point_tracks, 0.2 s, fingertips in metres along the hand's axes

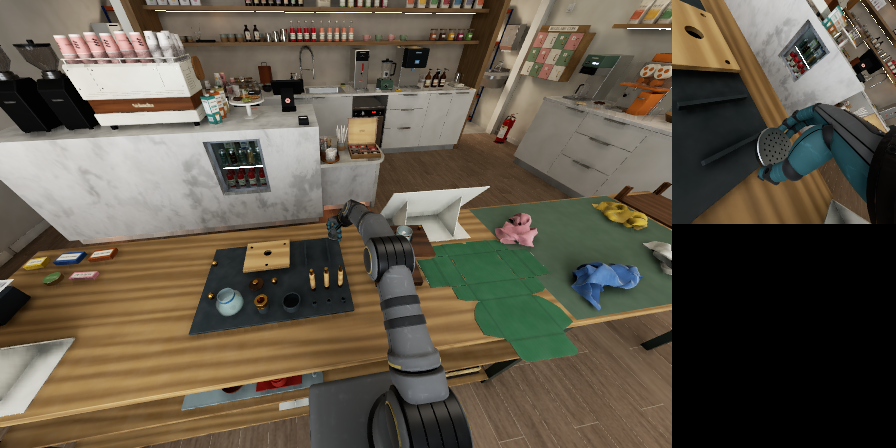R -6 40 931, 0 75 67, -52 -57 63, 52, tips 13 4 104, 20 68 105, 6 68 105. Base. Head -9 41. Camera 1571, 0 -75 -66
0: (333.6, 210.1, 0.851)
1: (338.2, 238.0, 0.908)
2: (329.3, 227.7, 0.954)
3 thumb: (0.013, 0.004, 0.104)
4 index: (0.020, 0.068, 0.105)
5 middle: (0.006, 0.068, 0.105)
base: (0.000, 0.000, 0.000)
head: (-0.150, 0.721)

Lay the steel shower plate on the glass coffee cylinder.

0: (345.2, 201.7, 0.808)
1: (348.2, 230.5, 0.869)
2: (340.3, 222.2, 0.906)
3 thumb: (0.014, 0.018, 0.104)
4 index: (0.019, 0.060, 0.104)
5 middle: (0.006, 0.062, 0.104)
head: (-0.148, 0.721)
